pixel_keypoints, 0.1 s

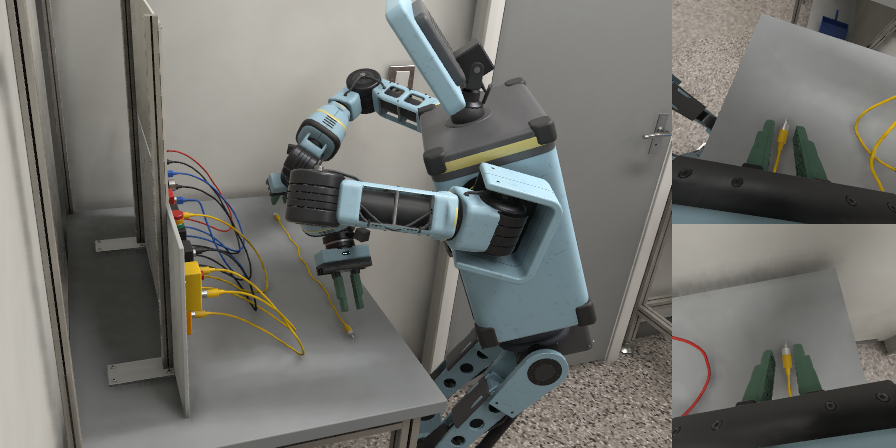R -156 -69 1888, -33 42 85, 90 -13 42, 23. L 33 170 1433, 19 97 -18, -92 11 -38, 24. Base. Camera 848, 7 -89 -44

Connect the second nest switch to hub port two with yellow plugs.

R454434503436465504451463503 L504541501506626502524620502 B500500500
